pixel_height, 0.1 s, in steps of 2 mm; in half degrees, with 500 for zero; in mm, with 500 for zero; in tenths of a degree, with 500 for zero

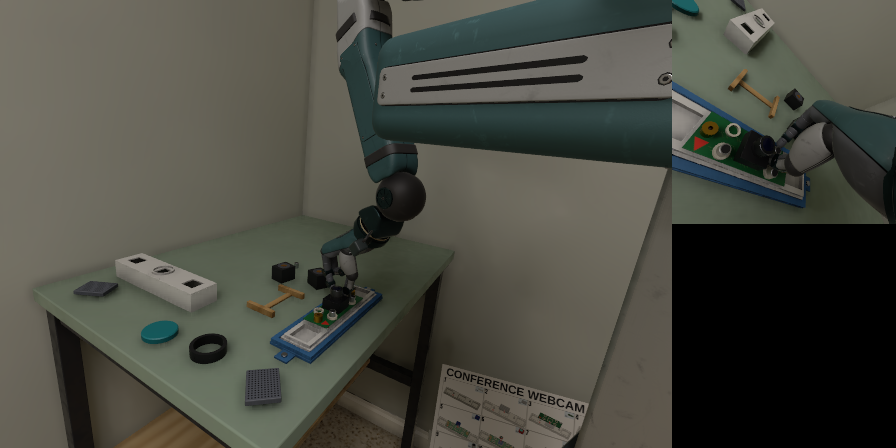R 28 295 599, 6 100 7, -70 -1 71, 7, tips 15 30 124, 16 60 126, 7 44 63. Base. Camera 1133, 2 26 96, 100 -8 0

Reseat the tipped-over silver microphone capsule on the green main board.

R337288420500500500504t500496501i500500500m500499500 B500500500
